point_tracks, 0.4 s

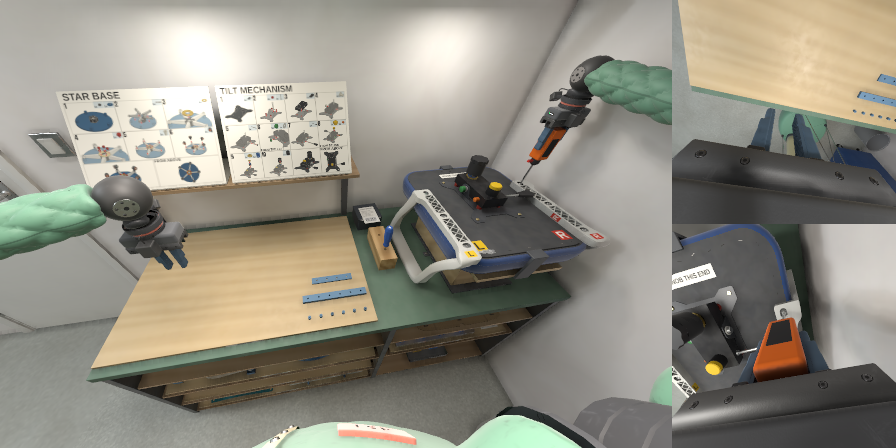R 730 -274 780, 1 73 69, 99 -11 10, 42. L -416 102 581, 0 73 68, 99 -11 12, 26. Base. Head -6 43. Camera 1532, 0 -73 -69
0: (569.1, 107.1, 0.698)
1: (536.7, 145.0, 0.777)
2: (552.6, 143.7, 0.783)
10: (148.7, 229.3, 0.499)
11: (184.3, 261.0, 0.584)
12: (165.3, 263.3, 0.579)
base: (0.000, 0.000, 0.000)
head: (-0.100, 0.749)

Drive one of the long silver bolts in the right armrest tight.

0: (568.6, 108.9, 0.700)
1: (537.4, 146.2, 0.781)
2: (550.6, 145.0, 0.786)
10: (148.6, 229.2, 0.498)
11: (184.2, 261.0, 0.583)
12: (165.2, 263.3, 0.578)
